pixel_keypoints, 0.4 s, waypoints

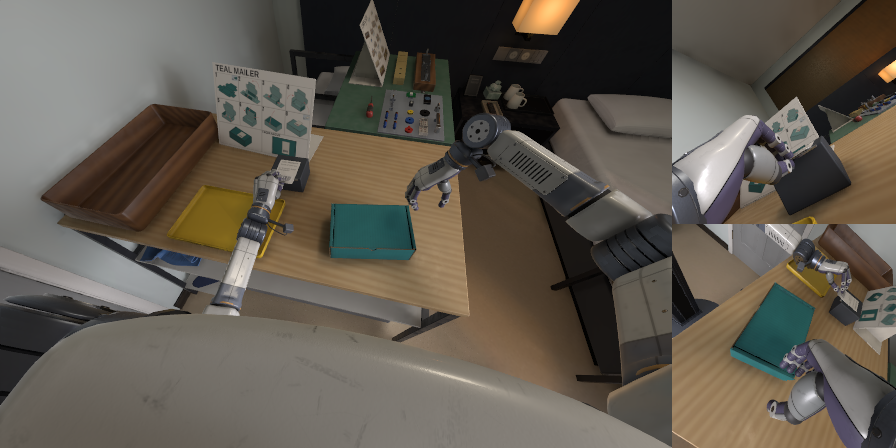R 261 -55 645, 24 63 74, -96 5 28, 52, tips 15 14 124, 21 80 125, 4 81 125, -13 81 122, -27 83 109. L -187 -151 785, 17 -45 88, -9 88 47, 0, tips 15 -39 124, 20 -51 126, 4 -52 125, -12 -49 122, -27 -49 110. Base. Head 11 57. Camera 1542, 0 -54 -84

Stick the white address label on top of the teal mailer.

R593418499605468497575471501t500499501i500501500m500501500r500500500l500500500 L426447408443434422443425421t502485495i500512495m501505497r501504498l500500500 B500500500
